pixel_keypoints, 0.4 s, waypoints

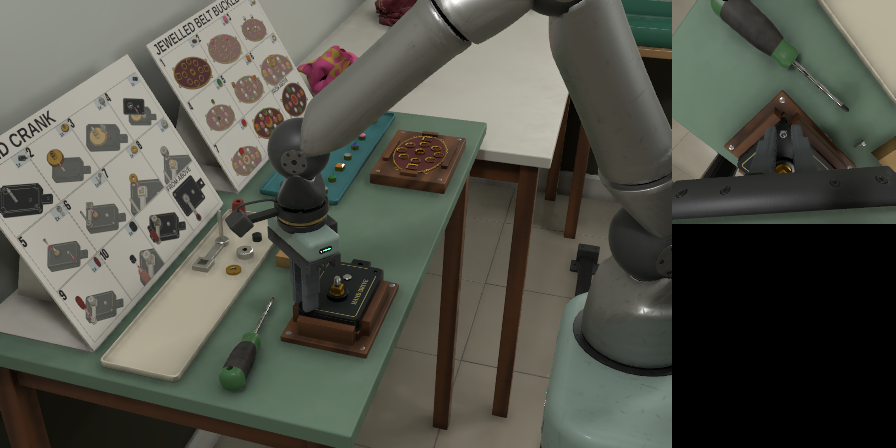R -42 100 1130, 2 86 51, -54 -43 73, 16. Camera 729, -1 -86 -52

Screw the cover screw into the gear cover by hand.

R465495500481608511456607489
